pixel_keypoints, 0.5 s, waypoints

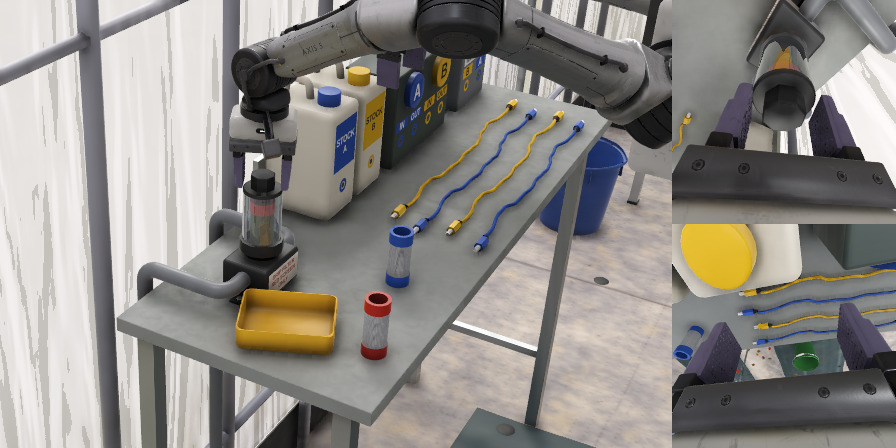R 113 -266 1942, -5 87 49, 47 -41 78, 94. L -108 -70 1659, -6 87 49, -100 -6 0, 56. Camera 948, 5 -87 -49

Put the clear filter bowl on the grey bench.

L428317500420427500434428500
